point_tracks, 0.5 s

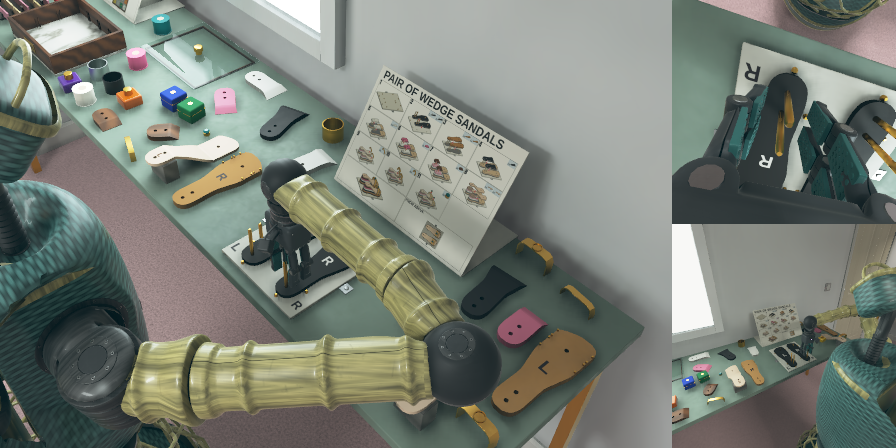R -92 88 1437, 0 71 70, -65 -54 54, 45. Base. Camera 1138, 0 -71 -70
0: (286.9, 224.2, 1.353)
1: (299.8, 275.0, 1.420)
2: (280.3, 257.0, 1.455)
base: (0.000, 0.000, 0.000)

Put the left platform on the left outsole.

0: (290.4, 213.6, 1.324)
1: (303.4, 266.0, 1.391)
2: (283.4, 247.8, 1.426)
